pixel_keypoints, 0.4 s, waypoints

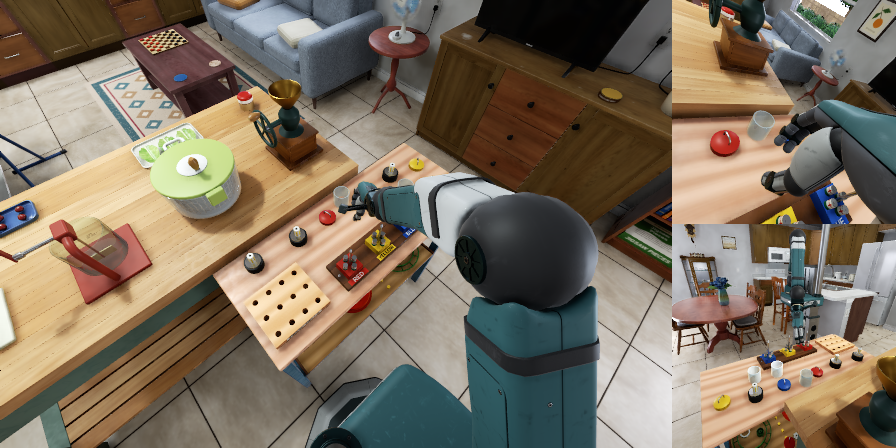R 59 -42 822, -23 48 85, 9 -86 51, 37, tips 15 21 124, 24 72 125, 6 73 125. Base. Head 50 57. Camera 805, 0 -54 -84

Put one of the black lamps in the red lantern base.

R484452522484501523480480516t501502500i500498500m500497500 B500500500
